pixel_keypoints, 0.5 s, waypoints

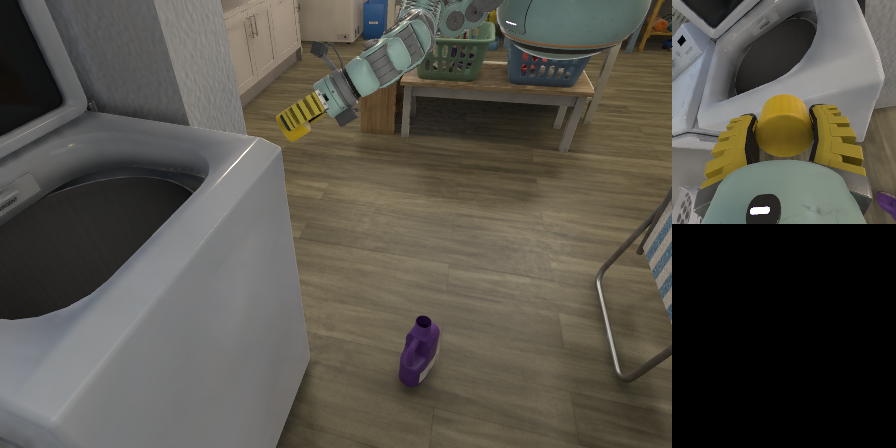R -77 -195 747, -84 46 28, 18 -26 95, 53. Camera 1362, -4 -78 -63

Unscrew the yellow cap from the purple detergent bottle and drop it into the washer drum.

R457256535392278490404310477
